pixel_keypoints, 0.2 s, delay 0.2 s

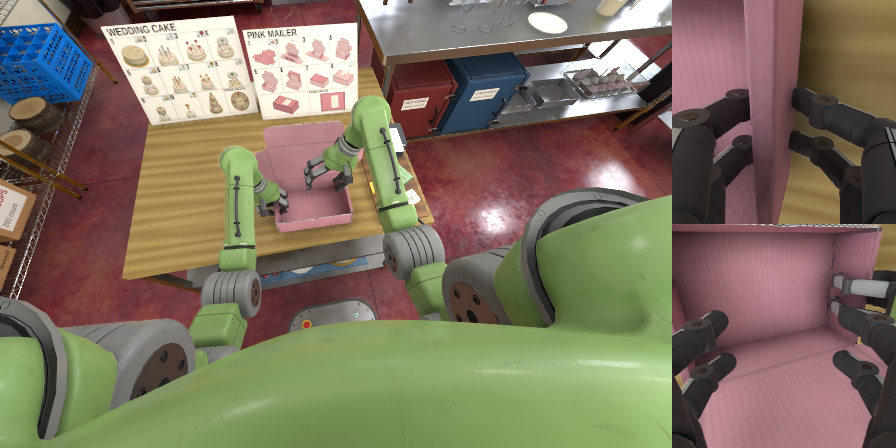R -38 -126 705, -45 44 78, -87 -3 -49, 78, tips 18 -47 147, 18 47 147, -18 47 147, -18 -47 147. L -201 -54 797, 15 37 92, -97 24 6, 4, tips 19 10 142, 18 -9 142, -18 -10 142, -18 10 142. Base. Camera 1517, 2 -41 -91

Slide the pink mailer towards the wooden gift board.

R505397499501440502470434496t500499500i500500500m500500500r500500500 L426451508440477506443476507t500481489i500525486m500528484r500469479 B500500500
